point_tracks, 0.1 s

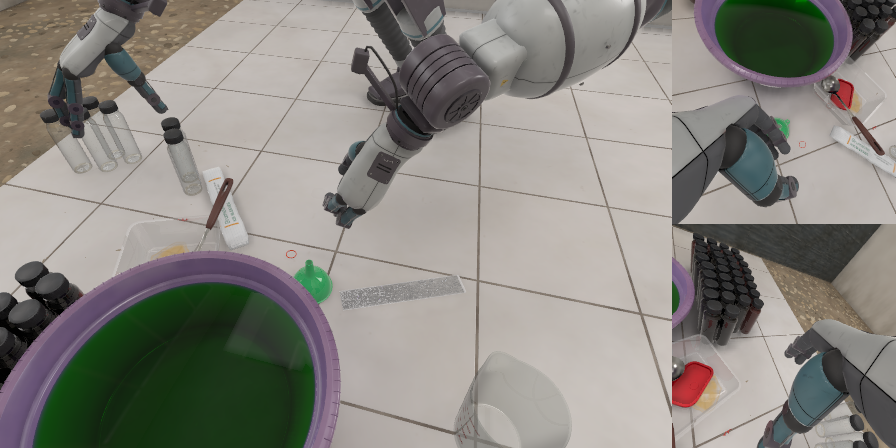R -392 -196 688, 1 68 73, -87 37 -34, 119, tips 21 -14 152, 30 130 154, 6 130 155. L 8 -67 655, -30 0 95, 31 -94 10, 36, tips 22 -29 153, 30 -85 154, 6 -87 154. Camera 650, -1 -68 -73
0: (85.4, 46.5, 0.600)
1: (157.0, 104.3, 0.712)
2: (75.3, 125.4, 0.665)
3: (0.021, -0.014, 0.152)
4: (0.030, 0.130, 0.154)
5: (0.006, 0.130, 0.155)
10: (365.8, 175.2, 0.541)
11: (344.6, 168.5, 0.658)
12: (334.4, 199.1, 0.652)
13: (0.022, -0.029, 0.153)
14: (0.030, -0.085, 0.154)
15: (0.006, -0.087, 0.154)

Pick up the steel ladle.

0: (85.3, 46.5, 0.600)
1: (157.0, 104.3, 0.712)
2: (75.4, 125.4, 0.665)
10: (354.2, 186.6, 0.563)
11: (328.1, 170.3, 0.673)
12: (320.8, 203.0, 0.673)
13: (0.022, -0.028, 0.153)
14: (0.030, -0.088, 0.155)
